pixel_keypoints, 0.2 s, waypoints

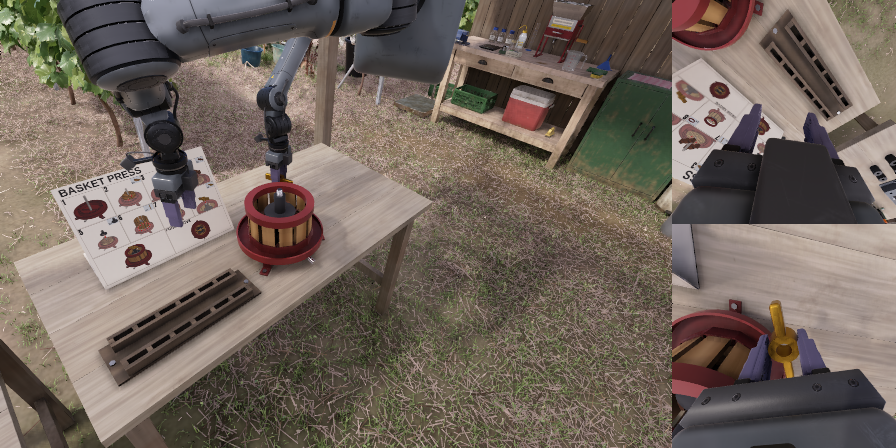R -205 -160 1248, -9 77 63, 38 -56 73, 38. L -367 -28 830, -9 77 64, -11 63 -77, 62. Base. Camera 1610, 8 -77 -63

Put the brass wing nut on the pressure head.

R442367455441416469442412448 L337417500 B500500500
